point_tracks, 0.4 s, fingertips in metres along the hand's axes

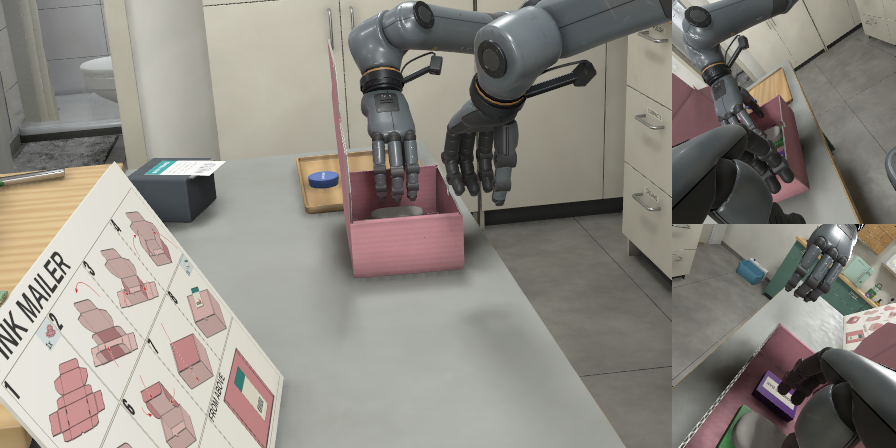R 97 -61 1473, 6 94 33, 5 32 -95, 66, tips 17 5 124, 27 88 125, 6 88 125, -16 88 121. L 194 -46 1251, 7 94 34, 31 31 -90, 31, tips 17 -23 124, 26 -71 124, 6 -71 124, -15 -71 121. Base. Camera 1321, -7 -94 -35
0: (397.0, 101.8, 1.433)
1: (397.4, 173.4, 1.513)
2: (403.7, 190.0, 1.432)
3 thumb: (0.017, 0.005, 0.124)
4 index: (0.027, 0.088, 0.125)
5 middle: (0.006, 0.088, 0.125)
6 ring: (-0.016, 0.088, 0.121)
10: (487.0, 92.7, 1.210)
11: (498.3, 192.0, 1.228)
12: (480.2, 180.9, 1.274)
13 thumb: (0.017, -0.023, 0.124)
14 index: (0.026, -0.071, 0.124)
15 middle: (0.006, -0.071, 0.124)
16 ring: (-0.015, -0.071, 0.121)
base: (0.000, 0.000, 0.000)

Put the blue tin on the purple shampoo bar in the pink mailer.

0: (375.6, 64.3, 1.469)
1: (377.2, 135.8, 1.550)
2: (382.8, 150.3, 1.469)
4 index: (0.027, 0.087, 0.125)
10: (487.1, 92.7, 1.210)
11: (498.5, 192.0, 1.228)
12: (480.3, 180.8, 1.274)
14 index: (0.025, -0.071, 0.124)
16 ring: (-0.014, -0.071, 0.121)
